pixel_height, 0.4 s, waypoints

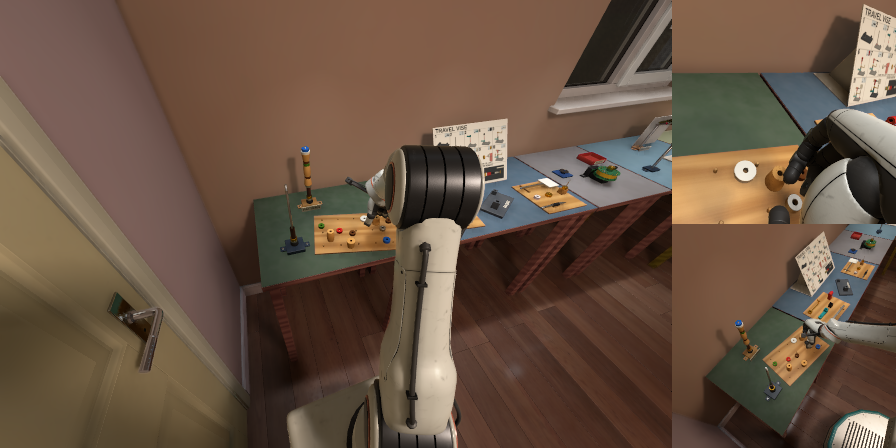R 144 662 757, -18 98 11, 56 1 83, 15, tips 24 40 155, 25 93 156, 9 61 105, -14 57 94, -30 55 85. Camera 738, 0 67 74, 100 0 0

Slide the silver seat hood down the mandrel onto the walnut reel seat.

R381224037499514497499t500500500i500499500m500500500r500500500l500500500
